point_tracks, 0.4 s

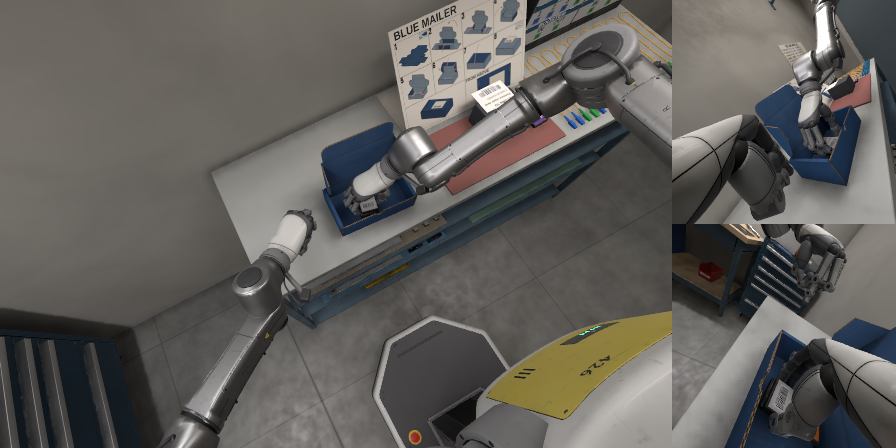R 88 -51 955, 7 36 93, -96 28 -4, 45, tips 13 19 134, 25 80 135, 6 80 135, -12 80 131. L -58 9 846, 23 -9 97, -28 95 16, 0, tips 22 -48 87, 19 -51 134, 7 -47 81, -11 -43 71. Base. Camera 1786, -7 -36 -93
0: (367.9, 184.2, 0.843)
1: (378.5, 201.1, 0.956)
2: (355.8, 207.8, 0.954)
3: (0.013, 0.019, 0.134)
4: (0.025, 0.080, 0.135)
5: (0.006, 0.080, 0.135)
6: (-0.012, 0.080, 0.131)
10: (293.9, 232.7, 0.730)
11: (309.9, 230.6, 0.848)
12: (312.1, 222.8, 0.845)
13: (0.022, -0.048, 0.087)
14: (0.019, -0.051, 0.134)
15: (0.007, -0.047, 0.081)
16: (-0.011, -0.043, 0.071)
base: (0.000, 0.000, 0.000)

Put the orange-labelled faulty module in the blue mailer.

0: (368.2, 184.4, 0.846)
1: (379.1, 201.3, 0.959)
2: (355.7, 208.1, 0.957)
3: (0.013, 0.018, 0.134)
4: (0.025, 0.081, 0.135)
5: (0.007, 0.081, 0.135)
6: (-0.012, 0.081, 0.131)
10: (294.0, 232.5, 0.730)
11: (310.0, 230.4, 0.848)
12: (312.2, 222.6, 0.845)
13: (0.023, -0.047, 0.086)
14: (0.019, -0.052, 0.134)
